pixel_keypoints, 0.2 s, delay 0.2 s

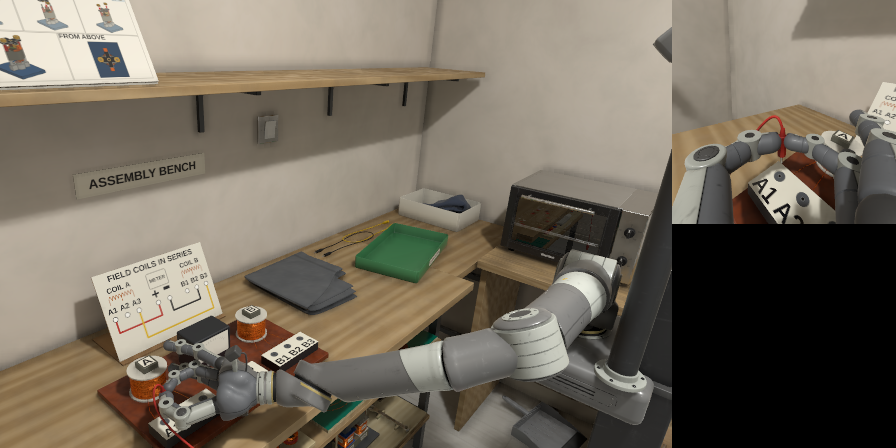R -320 312 900, -100 2 -6, -6 -44 89, 2, tips 0 -16 158, 30 94 176, 0 10 161, -30 95 176. Base. Camera 743, 5 -93 -36

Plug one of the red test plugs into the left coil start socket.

R393744500326753503329744497t500516490i500501500m500475483r500500500
